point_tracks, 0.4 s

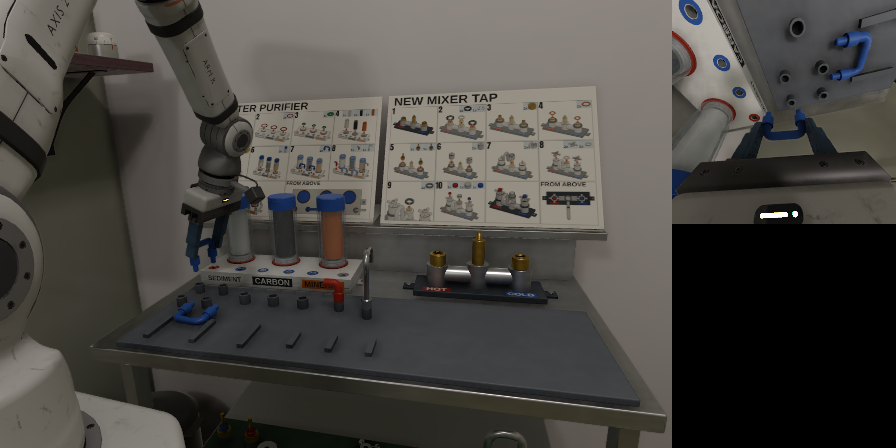R -250 42 844, -28 88 37, -41 24 -88, 60. Camera 343, -4 -97 -25
0: (215.1, 187.3, 0.799)
1: (217.4, 239.1, 0.879)
2: (189.3, 251.2, 0.809)

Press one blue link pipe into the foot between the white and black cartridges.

0: (225.6, 185.6, 0.804)
1: (246.5, 236.8, 0.882)
2: (209.7, 241.9, 0.857)
